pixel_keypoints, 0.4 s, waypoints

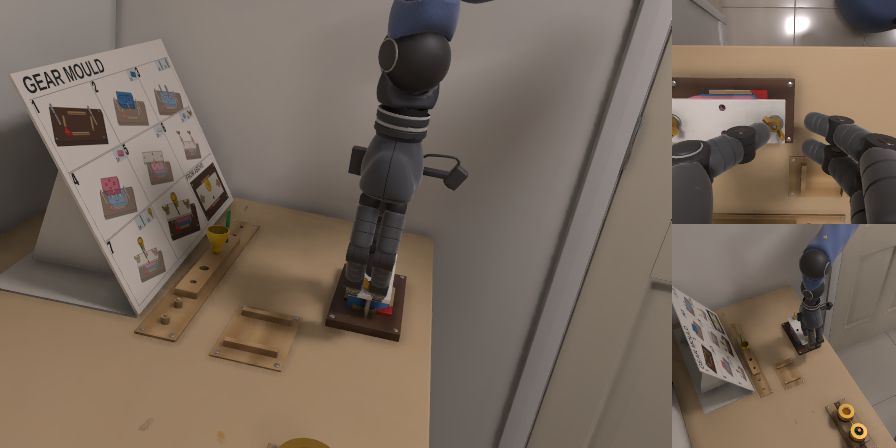R 44 60 777, -16 91 38, -20 35 -92, 33, tips 0 -25 175, 15 30 178, -15 30 178. Base. Camera 1243, 16 -91 -38

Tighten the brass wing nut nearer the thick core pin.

R558406498538529502541558494t500494502i500500500m500500501 B500500500
